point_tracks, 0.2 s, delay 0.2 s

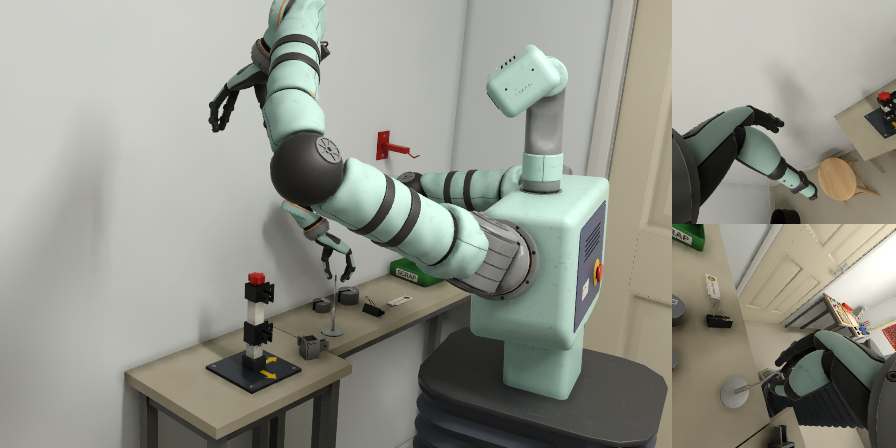R 1 125 1899, -6 95 30, 99 8 -7, 19, tips 12 24 104, 18 55 106, 3 56 105. L -145 -152 1249, -6 95 30, 89 18 -43, 81, tips 13 10 103, 18 -89 104, 3 -89 105. Base. Camera 826, 6 -95 -29
0: (338.5, 227.4, 1.864)
1: (327.5, 273.8, 1.901)
2: (343.5, 275.2, 1.898)
3: (0.012, 0.024, 0.104)
4: (0.018, 0.055, 0.106)
5: (0.003, 0.056, 0.105)
10: (245.9, 51.3, 1.214)
11: (271.0, 132.2, 1.228)
12: (218.3, 123.8, 1.271)
13: (0.013, 0.010, 0.103)
14: (0.018, -0.089, 0.104)
15: (0.003, -0.089, 0.105)
base: (0.000, 0.000, 0.000)

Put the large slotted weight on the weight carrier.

0: (340.3, 219.2, 1.857)
1: (329.2, 266.0, 1.894)
2: (345.2, 267.4, 1.891)
10: (245.9, 51.4, 1.214)
11: (271.0, 132.3, 1.228)
12: (218.3, 123.9, 1.271)
